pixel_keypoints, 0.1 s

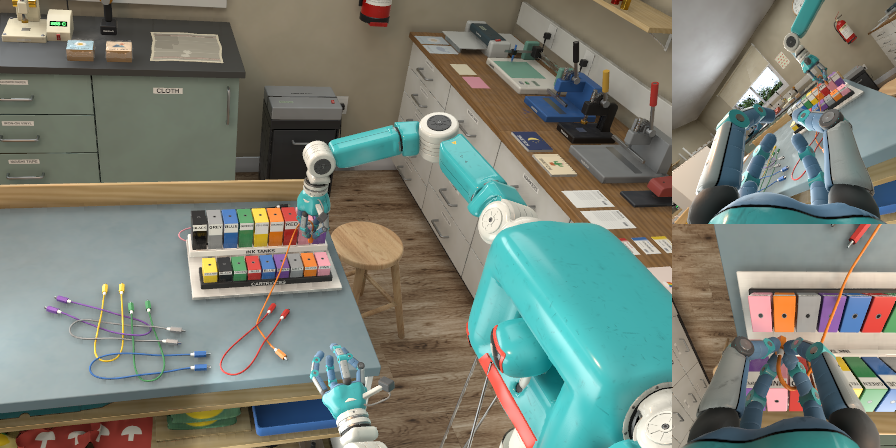R -66 22 1707, -12 82 56, -85 -38 36, 6, tips 0 -15 123, 8 0 122, 0 5 121, -8 0 121. L -7 254 1301, -28 -76 59, 94 -9 32, 30, tips 0 22 124, 22 0 123, 0 -22 123, -22 0 123. Base. Camera 1123, 12 -82 -56

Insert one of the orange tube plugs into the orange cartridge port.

R478457500477518500470514499t500526482i465500468m500468469r533500471 L513779500506691499484697501t500500500i500500500m500500500r500500500 B500500500
